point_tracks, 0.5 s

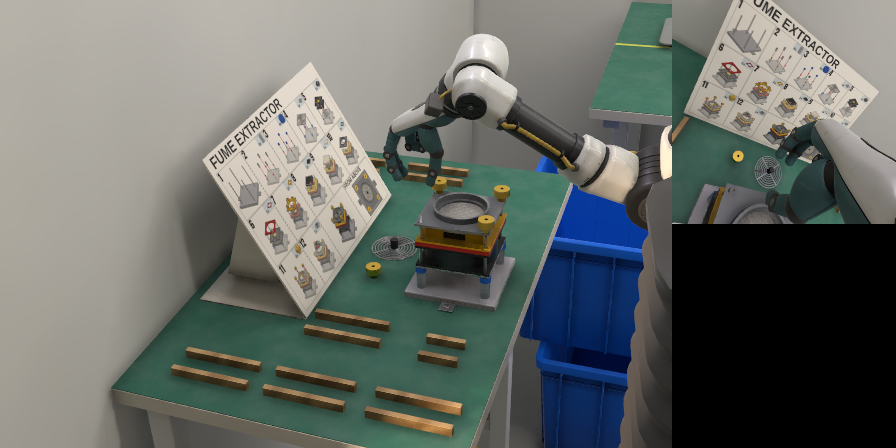R 125 -78 1509, 6 86 50, -82 -25 52, 38, tips 15 20 124, 24 74 125, 6 73 125, -10 41 66, -21 39 59. Base. Camera 893, -6 -86 -50
0: (412.7, 103.3, 1.449)
1: (429.9, 177.7, 1.494)
2: (398.4, 169.5, 1.524)
3: (0.015, 0.020, 0.124)
4: (0.024, 0.074, 0.125)
5: (0.006, 0.073, 0.125)
6: (-0.010, 0.041, 0.066)
7: (-0.021, 0.039, 0.059)
base: (0.000, 0.000, 0.000)

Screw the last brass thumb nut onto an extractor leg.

0: (412.4, 103.4, 1.447)
1: (429.8, 177.9, 1.493)
2: (398.0, 169.7, 1.523)
3: (0.015, 0.021, 0.124)
5: (0.007, 0.072, 0.125)
6: (-0.010, 0.041, 0.065)
7: (-0.022, 0.039, 0.059)
base: (-0.012, -0.021, 0.084)
